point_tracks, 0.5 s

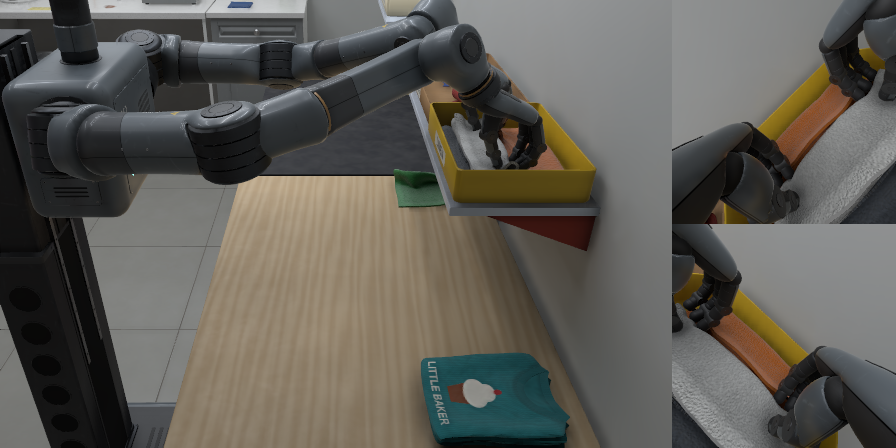R 284 -108 1012, 7 85 52, 98 -15 10, 14, tips 17 31 124, 25 62 124, 6 62 124, -14 62 121. L 282 -187 1154, 6 86 51, -98 -4 19, 13, tips 17 -33 123, 25 -62 124, 6 -62 124, -14 -62 121. Base. Camera 782, 0 -86 -51
0: (511.9, 88.0, 0.950)
1: (496.4, 159.2, 1.011)
2: (515.8, 156.5, 1.014)
3: (0.017, 0.031, 0.124)
4: (0.025, 0.062, 0.124)
5: (0.006, 0.062, 0.124)
6: (-0.014, 0.062, 0.121)
10: (488.6, 60.9, 1.093)
11: (475.5, 124.0, 1.157)
12: (493.4, 124.2, 1.150)
13: (0.017, -0.033, 0.123)
14: (0.025, -0.062, 0.124)
15: (0.006, -0.062, 0.124)
16: (-0.014, -0.062, 0.121)
base: (0.000, 0.000, 0.000)

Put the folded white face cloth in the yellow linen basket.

0: (512.1, 85.2, 0.946)
1: (494.9, 157.7, 1.007)
2: (525.2, 151.9, 1.011)
3: (0.017, 0.020, 0.123)
4: (0.025, 0.068, 0.125)
5: (0.006, 0.068, 0.124)
6: (-0.014, 0.068, 0.121)
10: (488.6, 58.2, 1.092)
11: (473.5, 122.2, 1.156)
12: (502.4, 121.1, 1.145)
13: (0.016, -0.019, 0.123)
14: (0.025, -0.068, 0.124)
15: (0.006, -0.068, 0.124)
16: (-0.014, -0.068, 0.121)
